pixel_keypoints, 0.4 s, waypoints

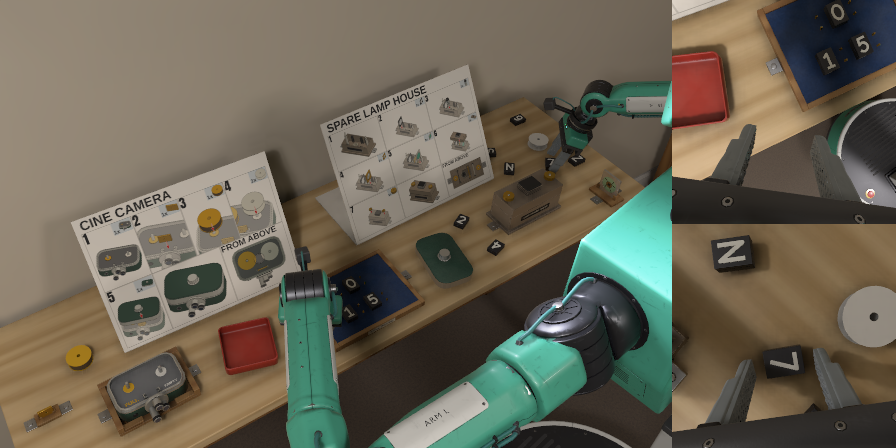R 563 -168 1899, -29 63 72, 13 -72 68, 54. L -41 192 1401, 4 38 92, 100 2 -5, 52. Base. Camera 1298, -2 -69 -73

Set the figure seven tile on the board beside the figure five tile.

R738355503715418503713390503 L473623500496649500459647500 B500500500
